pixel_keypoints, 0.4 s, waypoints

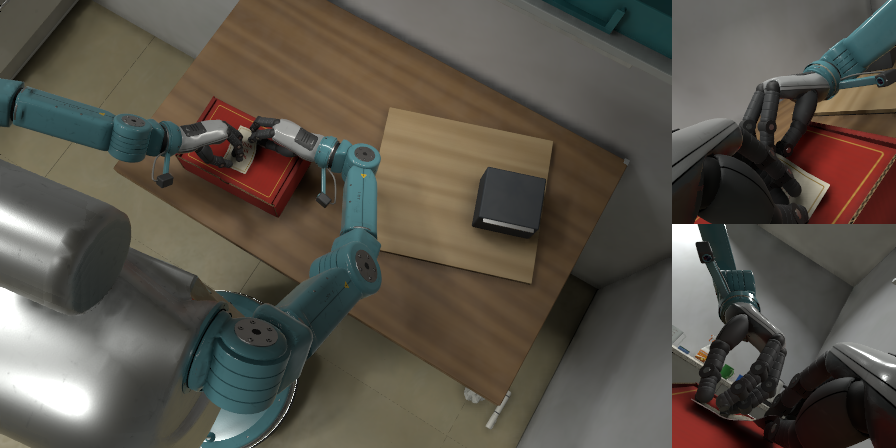R -160 -171 1325, -78 -7 63, -49 -56 -67, 0, tips 15 43 124, 21 52 125, 3 54 125. L -208 -131 1319, 35 40 85, -77 64 1, 7, tips 15 -35 124, 21 -58 126, 4 -57 125. Base. Camera 1328, 0 -27 -96

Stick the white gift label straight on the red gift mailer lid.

R464371501424378502416366499t503518493i498486493m502494497 L366357504390412504402396504t500500500i500500500m500499501 B500500500
